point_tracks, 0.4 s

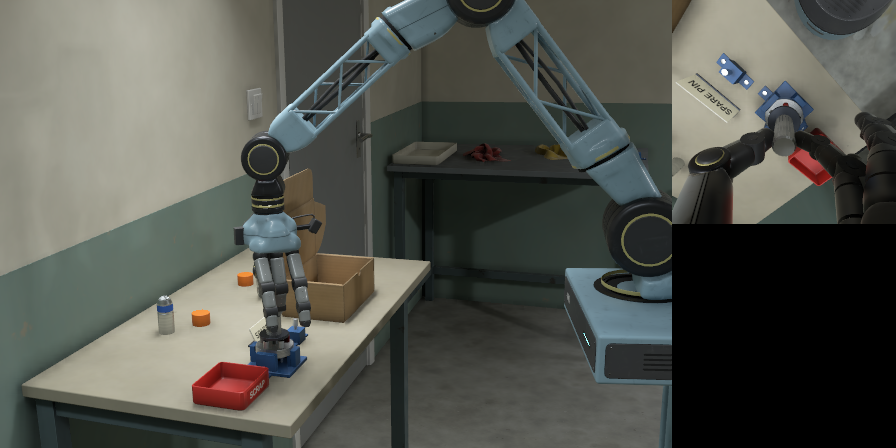R -119 147 1544, 2 97 24, 37 22 -90, 21, tips 0 -23 175, 30 96 176, 0 21 177, -30 96 176. Camera 641, -3 -97 -24
0: (268.6, 239.6, 1.515)
1: (268.3, 298.4, 1.562)
2: (274.7, 305.0, 1.525)
3: (0.000, -0.023, 0.175)
4: (0.030, 0.096, 0.176)
5: (0.000, 0.021, 0.177)
6: (-0.030, 0.096, 0.176)

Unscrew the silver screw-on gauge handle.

0: (268.5, 239.2, 1.514)
1: (265.5, 300.4, 1.549)
2: (277.4, 302.2, 1.538)
3: (0.000, -0.013, 0.171)
4: (0.030, 0.095, 0.176)
5: (0.000, 0.005, 0.171)
6: (-0.030, 0.095, 0.176)
